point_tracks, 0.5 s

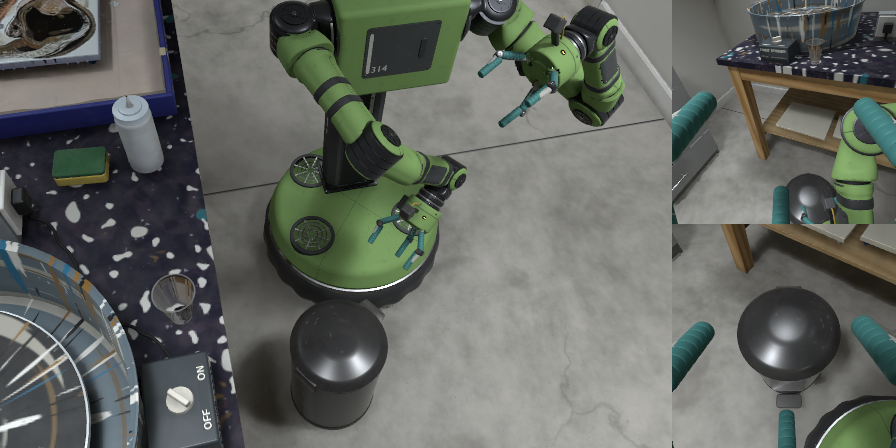R 124 73 1400, -56 82 14, -83 -53 -19, 102. L 277 -203 1021, -76 61 -23, -63 -78 3, 102. Camera 1825, 6 -54 -84
0: (419.5, 212.0, 1.383)
1: (410.7, 268.8, 1.412)
2: (367.5, 241.2, 1.388)
10: (550.1, 61.6, 1.048)
11: (477.7, 72.9, 1.023)
12: (524.4, 129.3, 1.019)

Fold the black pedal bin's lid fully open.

0: (415.5, 225.9, 1.432)
1: (407.1, 280.6, 1.461)
2: (365.2, 254.1, 1.437)
10: (538.7, 86.4, 1.097)
11: (469.3, 97.8, 1.072)
12: (513.9, 151.7, 1.068)
